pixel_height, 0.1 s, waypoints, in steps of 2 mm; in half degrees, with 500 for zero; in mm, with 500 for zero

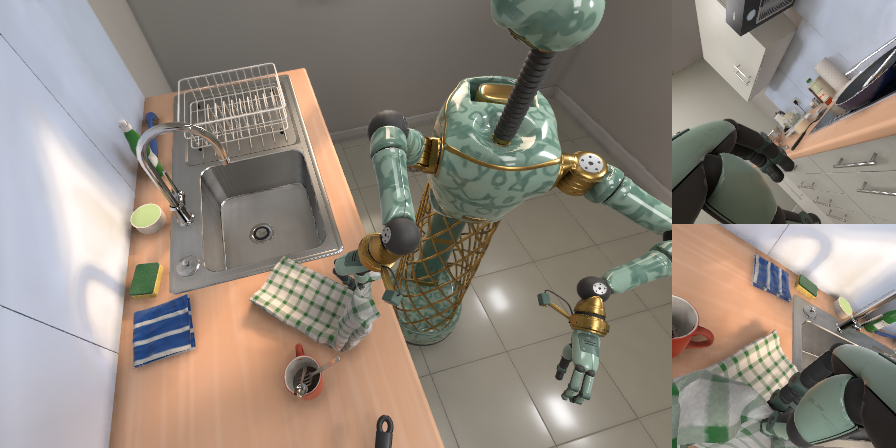R 12 618 269, 17 98 -5, -94 17 30, 0, tips 12 32 105, 18 42 105, 6 44 105. L 425 761 108, -22 82 -53, 24 57 78, 40, tips 13 -13 105, 18 -66 105, 4 -66 105. Camera 1771, -4 83 56, 100 4 0

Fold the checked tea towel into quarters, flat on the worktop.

R367288582501500501500t505533482i496478488m499491495 L563384505499501501501t500500500i500500500m500500500
